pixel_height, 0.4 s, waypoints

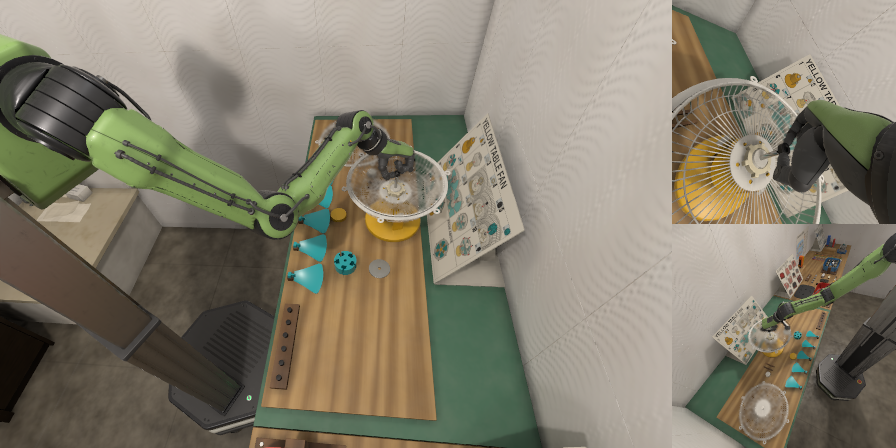R 126 679 675, 14 97 -20, 90 -5 42, 5, tips 17 32 106, 18 61 107, 6 44 67, -10 41 60. Base. Camera 887, -5 79 61, 100 7 0

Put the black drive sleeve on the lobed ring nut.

R397177205505508502497t500502500i501497499m500500500r500500500 B500500500
